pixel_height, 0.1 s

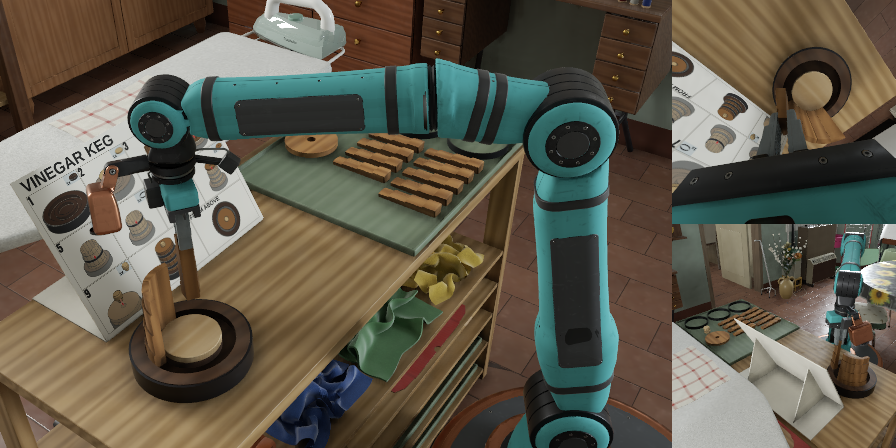R -238 746 957, 1 100 0, 36 0 -93, 10. Camera 938, 0 60 80, 100 0 0

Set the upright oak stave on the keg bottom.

R176247181500499500490
